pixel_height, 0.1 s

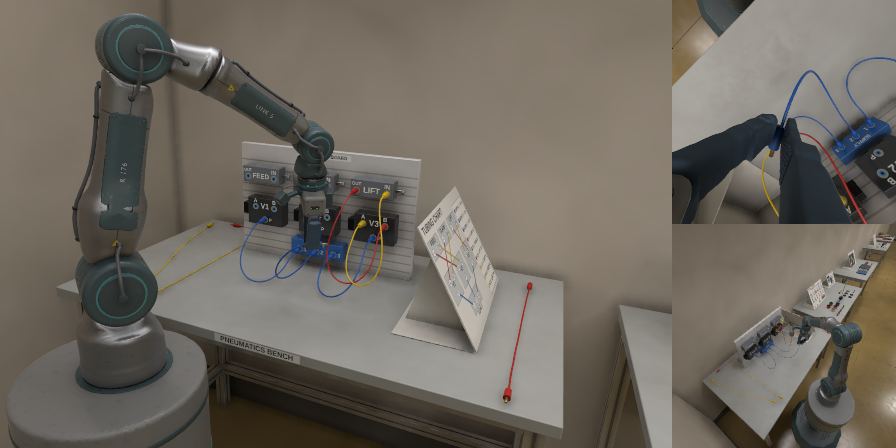R -46 403 1090, 0 98 21, -16 -21 96, 11. Base. Camera 593, 1 31 95, 100 -3 0

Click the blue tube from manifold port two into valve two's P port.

R303236190496474498497 B500500500
